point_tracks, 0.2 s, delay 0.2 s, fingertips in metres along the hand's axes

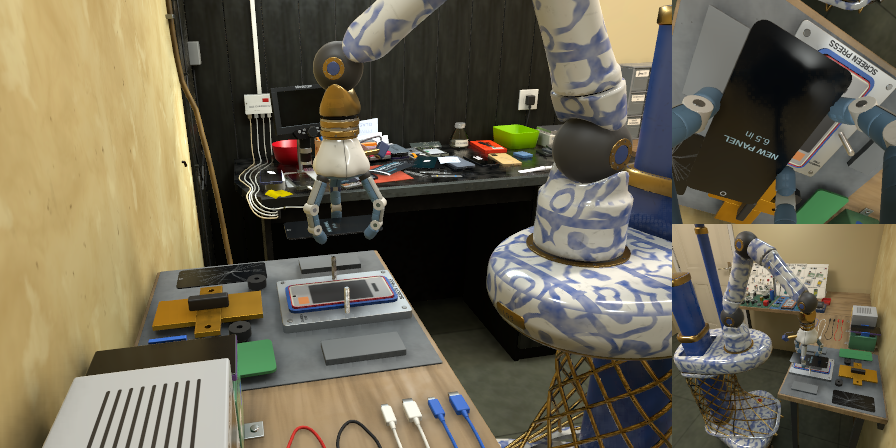R 11 6 852, 3 95 33, 17 31 -93, 83, tips 0 -58 147, 38 24 147, -39 24 147. Base. Camera 418, -3 -93 -36
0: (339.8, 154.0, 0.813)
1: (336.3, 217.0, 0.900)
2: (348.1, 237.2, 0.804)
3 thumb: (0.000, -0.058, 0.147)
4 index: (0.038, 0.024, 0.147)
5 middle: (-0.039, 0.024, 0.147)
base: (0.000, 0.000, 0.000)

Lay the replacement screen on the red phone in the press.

0: (346.9, 187.7, 0.761)
1: (343.8, 253.1, 0.841)
2: (354.8, 275.0, 0.758)
3 thumb: (0.000, -0.052, 0.147)
4 index: (0.035, 0.020, 0.146)
5 middle: (-0.036, 0.020, 0.146)
